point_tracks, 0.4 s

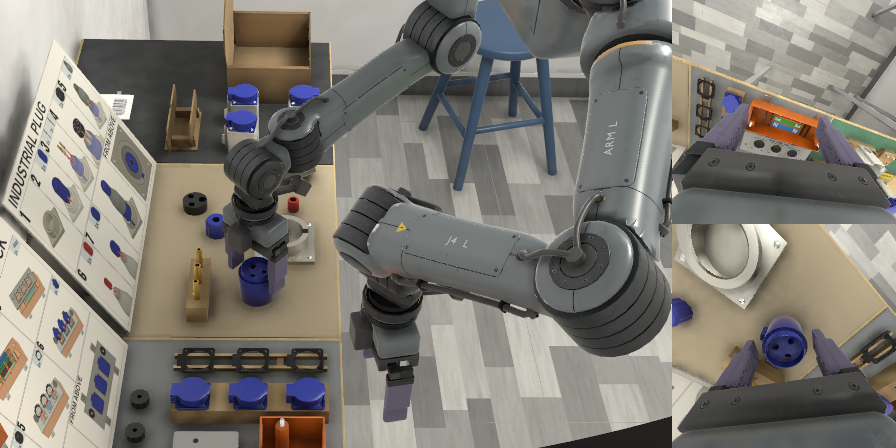R -126 74 1745, -3 74 67, 77 44 -46, 76. L 61 194 1379, -3 75 66, 21 65 -73, 94. Base. Camera 1271, 3 -75 -66
0: (254.1, 213.1, 1.665)
1: (233.1, 256.3, 1.767)
2: (278.1, 284.5, 1.724)
10: (390.2, 311.5, 1.299)
11: (395.2, 414.1, 1.337)
12: (373.0, 344.8, 1.420)
base: (0.000, 0.000, 0.000)

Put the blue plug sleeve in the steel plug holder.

0: (254.3, 213.2, 1.666)
1: (239.9, 260.6, 1.761)
2: (271.2, 280.2, 1.731)
10: (390.2, 311.5, 1.299)
11: (395.2, 414.1, 1.337)
12: (373.1, 344.8, 1.420)
